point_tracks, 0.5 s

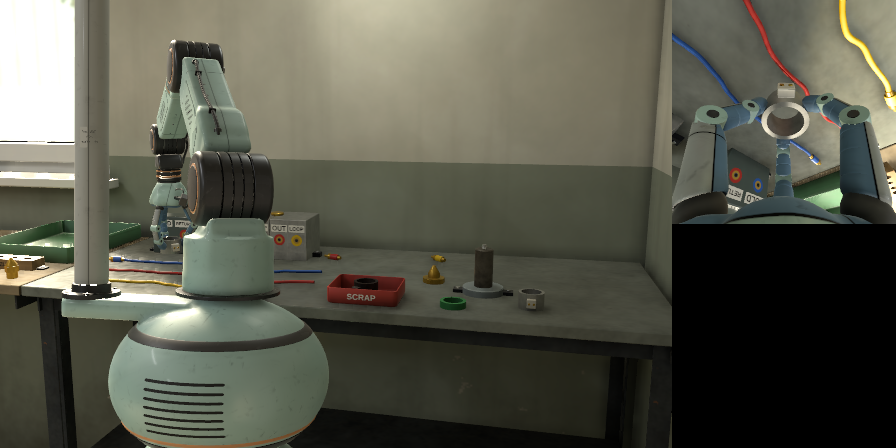R -406 43 1737, 0 98 18, -100 1 -7, 45, tips 0 -29 146, 28 16 146, -27 14 146. Base. Camera 422, 0 -98 -17
0: (168.6, 192.3, 1.716)
1: (183.7, 240.4, 1.740)
2: (157.1, 240.7, 1.735)
3: (0.000, -0.029, 0.146)
4: (0.028, 0.016, 0.146)
5: (-0.027, 0.014, 0.146)
base: (0.000, 0.000, 0.000)

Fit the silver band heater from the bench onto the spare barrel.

0: (195.0, 160.2, 1.658)
1: (207.6, 208.6, 1.699)
2: (187.8, 207.1, 1.706)
3: (0.000, -0.003, 0.133)
4: (-0.006, -0.004, 0.126)
5: (0.006, -0.003, 0.126)
